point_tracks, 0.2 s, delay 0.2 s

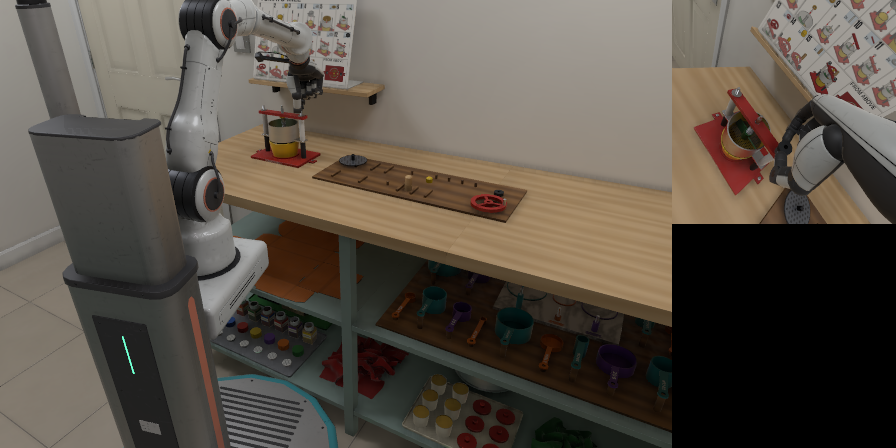R -118 -377 1668, 3 86 51, 10 -51 86, 10, tips 26 44 155, 26 86 156, 9 64 89, -15 61 79, -31 59 72. Base. Camera 1495, -3 -88 -48
0: (297.2, 74.0, 1.607)
1: (299.1, 111.7, 1.655)
2: (300.6, 108.9, 1.680)
3: (0.026, 0.044, 0.155)
4: (0.026, 0.086, 0.156)
5: (0.009, 0.064, 0.089)
6: (-0.015, 0.061, 0.079)
7: (-0.031, 0.059, 0.072)
base: (0.000, 0.000, 0.000)

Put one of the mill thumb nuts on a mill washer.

0: (297.6, 77.2, 1.611)
1: (299.7, 114.3, 1.664)
2: (300.7, 112.4, 1.681)
3: (0.026, 0.049, 0.153)
4: (0.026, 0.082, 0.155)
5: (0.009, 0.063, 0.089)
7: (-0.030, 0.059, 0.073)
